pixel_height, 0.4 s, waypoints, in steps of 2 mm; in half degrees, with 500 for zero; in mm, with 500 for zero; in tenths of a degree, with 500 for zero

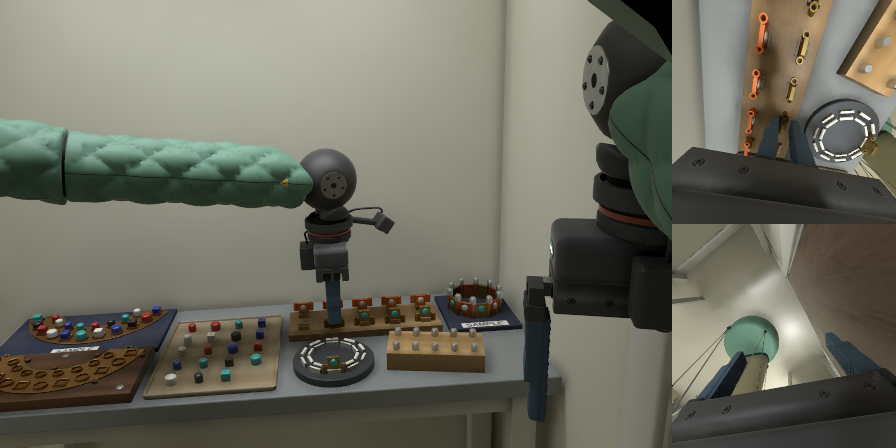R 180 238 332, 0 100 0, 97 0 -26, 110. L -25 399 830, 0 100 0, 4 0 -100, 16. Base. Camera 1256, -2 30 95, 100 6 0

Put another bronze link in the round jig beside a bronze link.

R635407509500500500500 L333309430501499500484 B500500500
